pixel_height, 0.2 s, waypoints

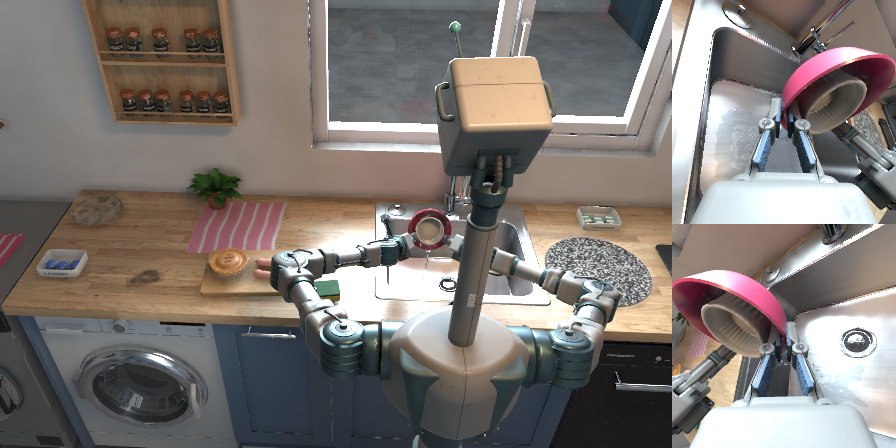R 349 1198 1431, -37 41 84, 81 59 7, 4. L 240 1196 1437, 45 40 80, 80 -58 -16, 6. Base. Camera 1287, 0 62 78, 100 0 0

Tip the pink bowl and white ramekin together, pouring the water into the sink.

R443238091512498501496 L410236090511500499494 B500500500
